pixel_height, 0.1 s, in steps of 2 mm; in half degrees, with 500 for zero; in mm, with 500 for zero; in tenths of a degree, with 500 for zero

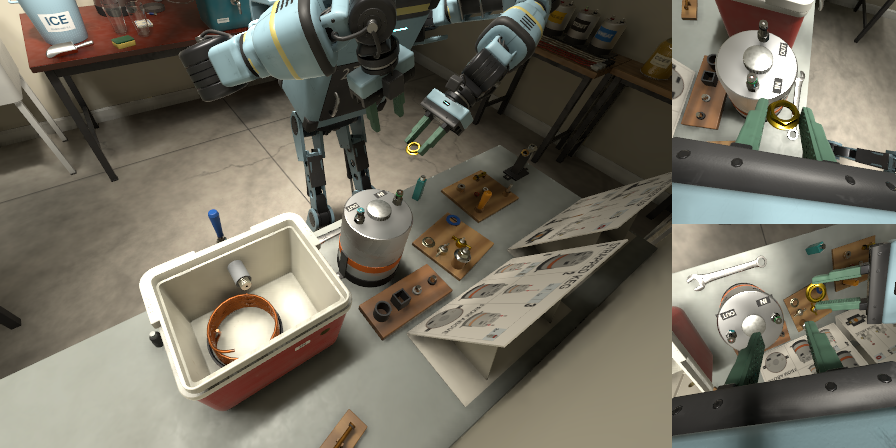R 123 358 590, 29 94 18, 80 -34 49, 47. L 218 462 650, -61 69 -38, -53 1 85, 36. Base. Camera 1542, 4 76 65, 100 -6 0

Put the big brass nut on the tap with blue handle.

R386116592500500500500 L415144540500500500464 B508483479
